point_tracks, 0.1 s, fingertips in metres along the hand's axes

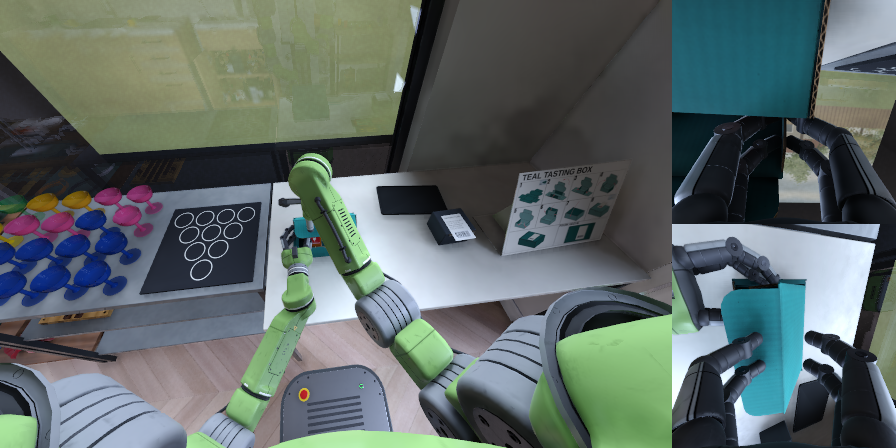R -62 -26 700, -4 28 96, -11 -96 27, 46, tips 19 -31 146, 18 31 147, -18 31 146, -18 -31 146. L -136 27 765, -15 -71 69, -99 15 -7, 2, tips 18 9 147, 18 -9 146, -18 -9 147, -18 9 146. Base. Head -7 52. Camera 1482, 0 -62 -79
0: (313.2, 200.3, 0.585)
1: (315.9, 224.8, 0.691)
2: (314.2, 204.8, 0.709)
3 thumb: (0.019, -0.031, 0.146)
4 index: (0.018, 0.031, 0.147)
5 middle: (-0.018, 0.031, 0.146)
6 ring: (-0.018, -0.031, 0.146)
10: (296.5, 259.7, 0.682)
11: (292.0, 231.3, 0.764)
12: (298.5, 230.3, 0.766)
13 thumb: (0.018, 0.009, 0.147)
14 index: (0.018, -0.009, 0.146)
15 middle: (-0.018, -0.009, 0.147)
16 ring: (-0.018, 0.009, 0.146)
base: (0.000, 0.000, 0.000)
head: (-0.119, 0.902)

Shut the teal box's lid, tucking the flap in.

0: (313.2, 200.4, 0.585)
1: (316.0, 224.9, 0.691)
2: (314.2, 204.8, 0.709)
5 middle: (-0.018, 0.030, 0.146)
10: (296.3, 260.1, 0.682)
11: (290.0, 231.9, 0.763)
12: (300.1, 230.4, 0.765)
13 thumb: (0.018, 0.017, 0.146)
14 index: (0.018, -0.017, 0.146)
15 middle: (-0.018, -0.017, 0.147)
16 ring: (-0.018, 0.016, 0.146)
head: (-0.117, 0.901)
